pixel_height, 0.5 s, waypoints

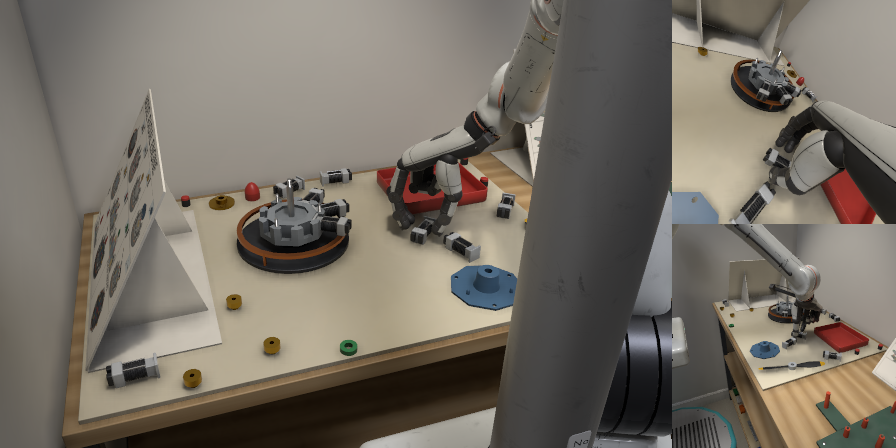R 149 582 967, -5 100 -8, -87 0 50, 39, tips 21 36 177, 34 97 178, 9 97 178, -14 58 94, -30 55 84. Base. Camera 628, -1 52 86, 100 2 0

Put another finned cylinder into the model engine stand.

R422226035500500500498t500503500i500497500m500497500r500500500l500500500 B500500500
